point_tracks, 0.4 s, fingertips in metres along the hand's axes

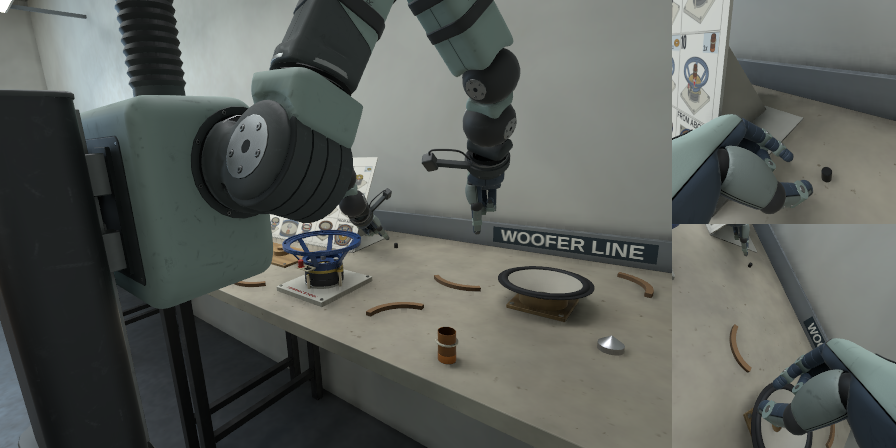R 249 2 677, 7 97 23, 32 -24 91, 8, tips 13 25 104, 13 53 105, 6 37 62, -8 34 56. L 138 33 1127, 66 66 36, 30 21 -93, 14, tips 13 -21 105, 13 -58 105, 5 -36 63, -9 -33 55. Base. Camera 351, -7 -97 -23
0: (476.8, 155.4, 0.649)
1: (476.0, 226.1, 0.664)
2: (475.8, 222.2, 0.690)
3 thumb: (0.013, 0.025, 0.104)
4 index: (0.013, 0.053, 0.105)
5 middle: (0.006, 0.037, 0.062)
6 ring: (-0.008, 0.034, 0.056)
10: (355.8, 206.7, 1.083)
11: (384.6, 235.5, 1.111)
12: (379.7, 232.7, 1.143)
13 thumb: (0.013, -0.021, 0.105)
14 index: (0.013, -0.058, 0.105)
15 middle: (0.005, -0.036, 0.063)
16 ring: (-0.009, -0.033, 0.055)
base: (0.000, 0.000, 0.000)

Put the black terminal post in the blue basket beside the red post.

4 index: (0.013, 0.054, 0.105)
10: (357.3, 207.3, 1.085)
11: (386.1, 235.8, 1.113)
12: (381.3, 233.0, 1.145)
13 thumb: (0.013, -0.020, 0.104)
